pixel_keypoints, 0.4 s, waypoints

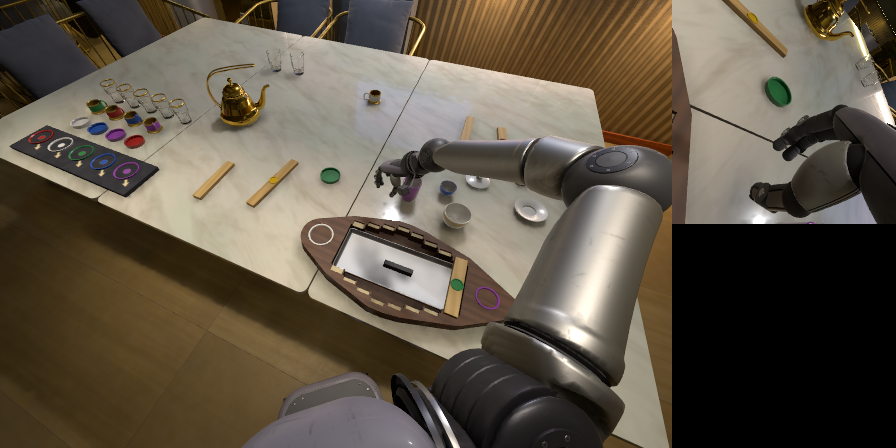R 140 -98 734, 0 57 82, -63 -64 45, 34, tips 12 17 105, 17 64 106, 3 65 105, -8 34 55. Base. Head -15 55. Camera 674, 0 -57 -82

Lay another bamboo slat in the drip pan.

R556396502555454504543439499t500500500i500500500m500500501r500500500 B594570596 E501500
